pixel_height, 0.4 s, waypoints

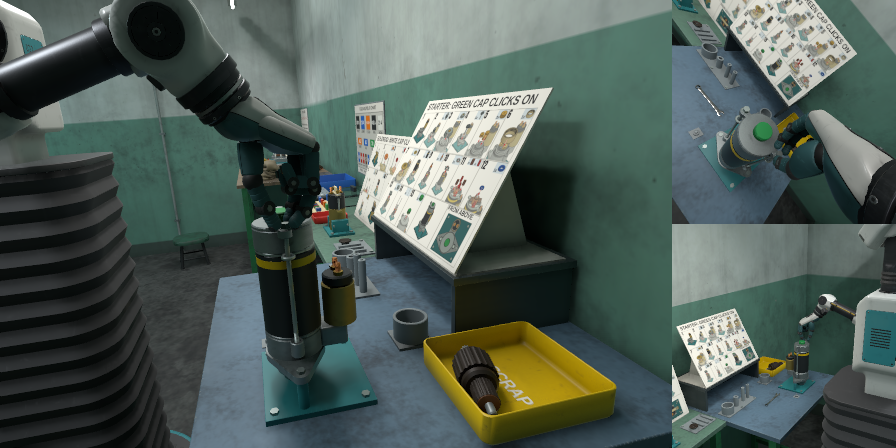R -69 110 467, 1 100 0, 82 -1 57, 7, tips 15 35 125, 24 58 126, 6 56 126, -10 40 66, -22 39 59. Base. Camera 361, -2 25 97, 100 7 0

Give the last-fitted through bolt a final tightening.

R283217249500502501493t500507498i499496499m500495499r500500500l500500500 B499500500
